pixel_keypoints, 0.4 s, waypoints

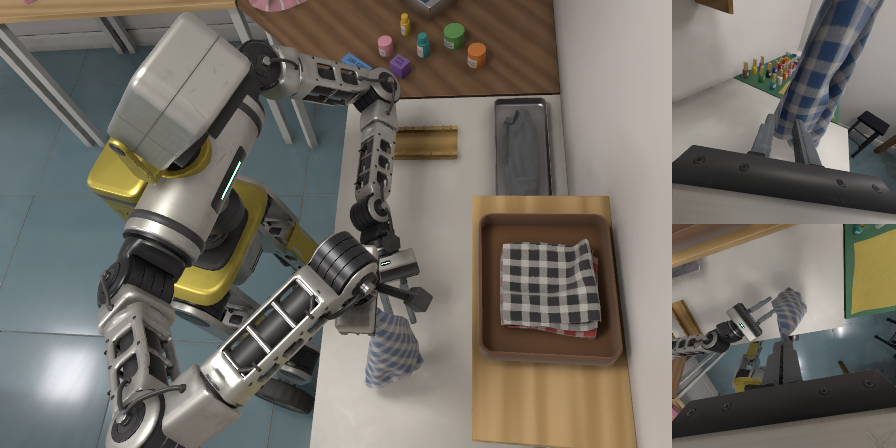R 47 122 880, 18 36 92, -8 93 -35, 2. L 122 176 1104, 28 94 -19, -96 29 4, 25. Base. Camera 1222, -17 -45 -88

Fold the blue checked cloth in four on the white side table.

R518589500531613499530630501 L546548500 B500500500
